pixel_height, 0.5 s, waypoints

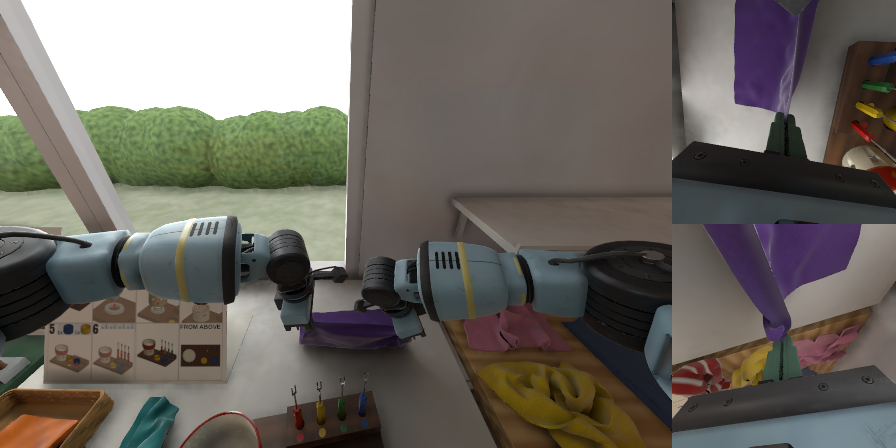R 192 470 346, 51 85 15, -6 -14 99, 2. L -62 432 331, 10 99 14, 0 14 -99, 3. Base. Head 0 29. Camera 576, 0 48 88, 100 0 0

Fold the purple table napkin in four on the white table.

R429340108490485508498 L312335145499500500503 B500500500 E501500
